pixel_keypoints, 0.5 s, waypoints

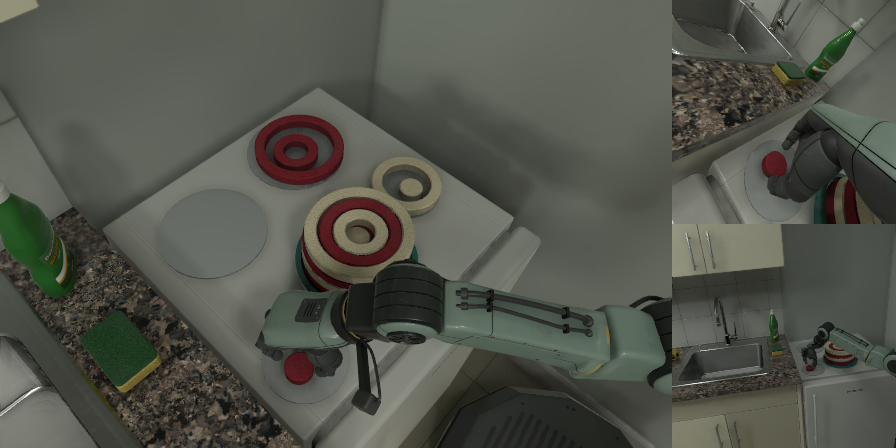R -53 196 743, -3 58 81, -94 -29 17, 31, tips 19 21 148, 19 91 150, 8 53 89, -13 48 79. Base. Camera 1614, 3 -58 -81

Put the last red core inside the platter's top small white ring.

R459655514477714513448698511t500506501i500495500m500500500r500500500 B500500500
